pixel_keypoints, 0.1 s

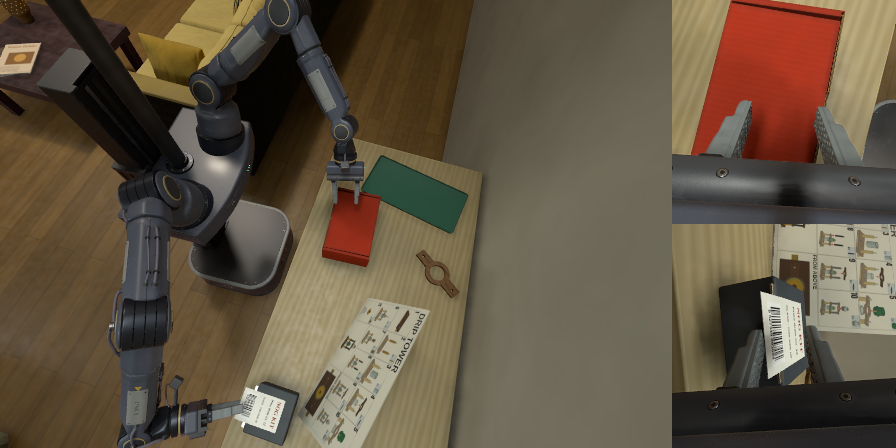R -255 475 803, 93 0 38, 36 -28 -89, 36. L 32 -79 990, 3 85 53, -99 -4 12, 56. Base. Camera 1027, 4 -41 -91

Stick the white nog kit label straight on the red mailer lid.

R353786502403769483403772522 L520396483513452471529451479
